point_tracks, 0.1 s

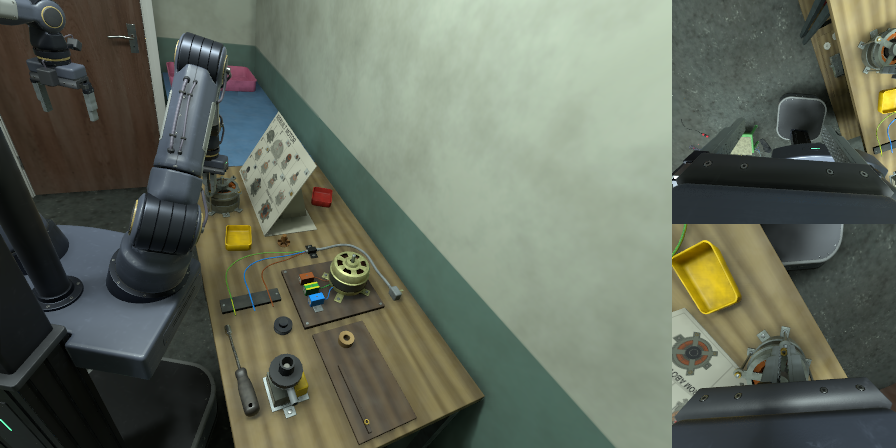R -416 -118 1131, -17 78 61, -98 -17 -5, 9. L -695 -296 894, -18 77 61, 98 20 4, 110. Base. Camera 780, 18 -77 -61
0: (207.2, 154.7, 1.059)
1: (213.7, 188.0, 1.132)
2: (205.0, 186.5, 1.131)
10: (54.7, 61.5, 0.821)
11: (94.4, 115.3, 0.897)
12: (44.4, 104.9, 0.892)
base: (0.000, 0.000, 0.000)

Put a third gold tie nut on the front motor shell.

0: (206.7, 155.8, 1.060)
1: (212.0, 188.8, 1.133)
2: (205.9, 187.7, 1.132)
10: (54.7, 61.5, 0.821)
11: (94.4, 115.3, 0.897)
12: (44.3, 104.9, 0.892)
